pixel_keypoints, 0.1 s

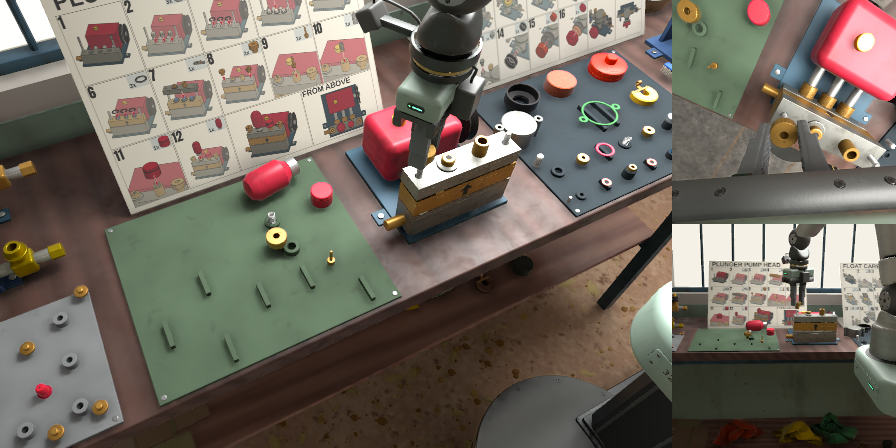R 105 -89 652, -1 59 80, 51 -69 52, 26. Camera 621, 1 -60 -80

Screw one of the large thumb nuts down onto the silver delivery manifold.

R603267505579405508593376501
